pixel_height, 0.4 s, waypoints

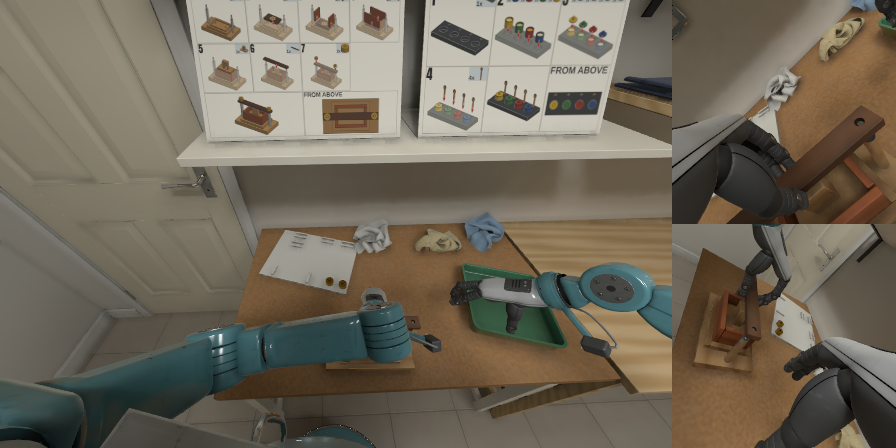R 329 494 231, 0 100 0, -81 0 58, 96, tips 15 -12 123, 21 106 124, 4 106 125. L 89 536 232, 2 100 -3, 0 -3 -100, 23, tips 16 -27 126, 21 -66 126, 4 -65 125. Base. Head 11 43. Camera 686, 0 68 73, 100 0 0

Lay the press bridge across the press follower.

R480313191 L372321145500500500486t500487497i499507498m500506498 B500500500
